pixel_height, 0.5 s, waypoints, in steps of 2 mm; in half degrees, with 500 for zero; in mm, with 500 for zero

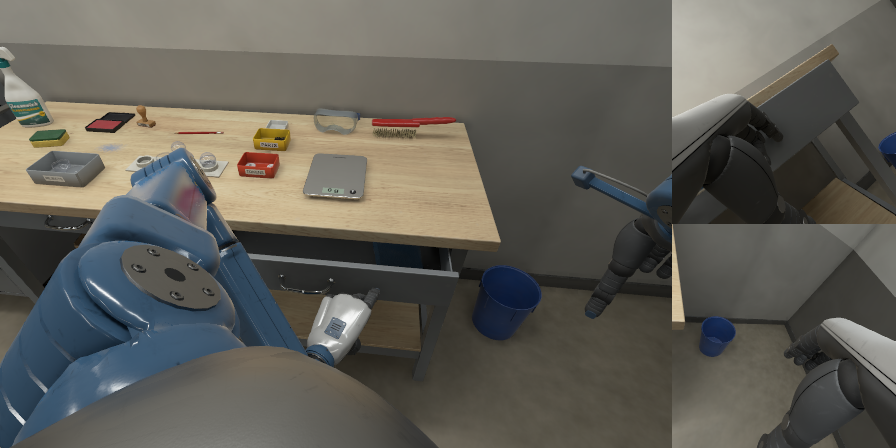R 457 460 376, 0 100 0, 79 0 62, 136, tips 21 -16 175, 30 148 177, 6 149 178, -18 150 173, -40 147 146. L 71 768 512, 32 74 59, -35 67 -66, 83, tips 21 5 176, 22 -136 179, 9 -62 106, -14 -57 94, -30 -56 85. Camera 1498, 0 66 75, 100 0 0

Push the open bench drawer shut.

R618280519 L370287364501477500502t500500500i497495499m500500500r500500500l501500500
